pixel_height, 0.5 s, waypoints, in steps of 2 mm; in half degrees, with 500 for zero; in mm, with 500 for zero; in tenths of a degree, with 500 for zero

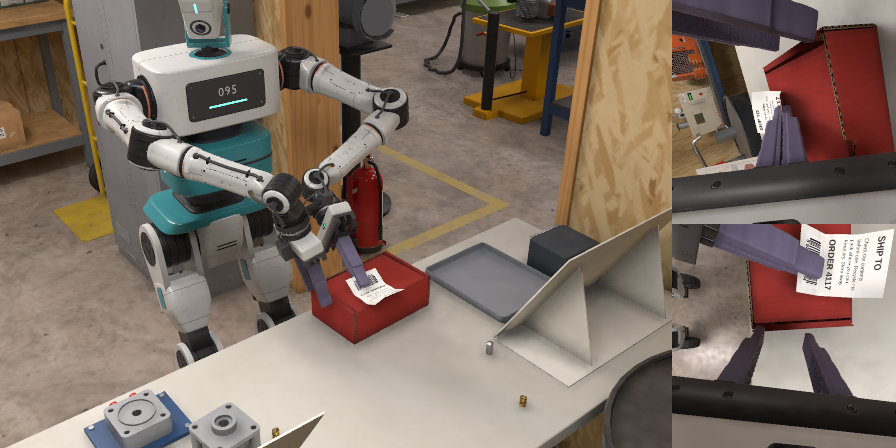R -52 904 1333, 23 96 13, 47 1 -88, 54. L 42 899 1362, 39 51 -76, -24 86 46, 0. Base. Camera 1812, -1 49 87, 100 2 0

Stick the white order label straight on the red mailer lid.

R314289458499500501500 L349263464502500501500
